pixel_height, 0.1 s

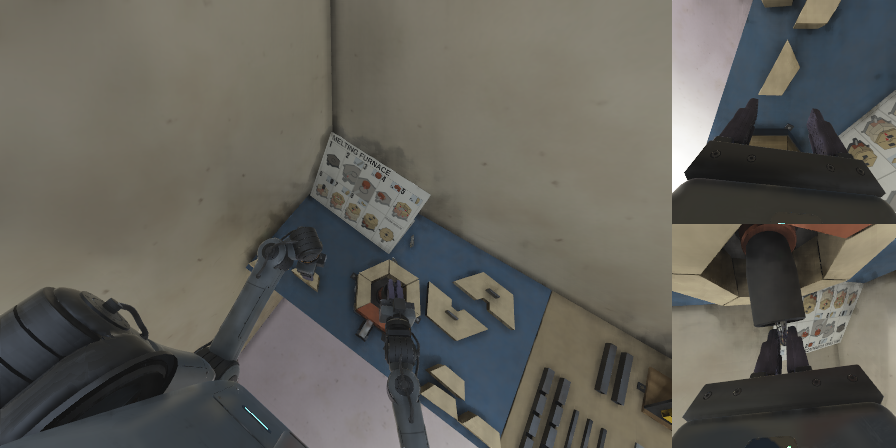R 185 818 159, 10 44 89, -99 0 12, 13. L -75 806 219, 0 100 0, 27 0 96, 70. Base. Camera 972, 0 91 41, 100 0 0

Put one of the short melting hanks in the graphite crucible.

R393285151500500500493
